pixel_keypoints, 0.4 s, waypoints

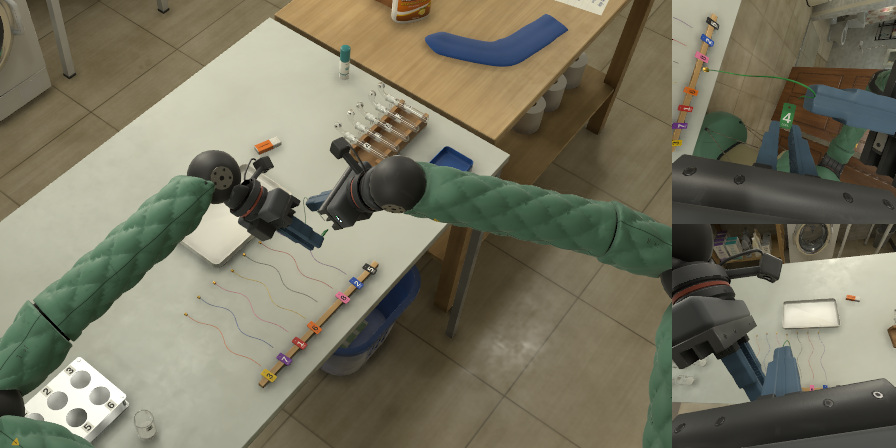R -36 -36 1530, -63 12 77, 48 -72 51, 0. L -41 30 1533, 76 51 41, 56 -20 -80, 14. Camera 1559, 3 -60 -80

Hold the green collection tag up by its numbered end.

R522454500473478499481463501 L421470500479522504472526497
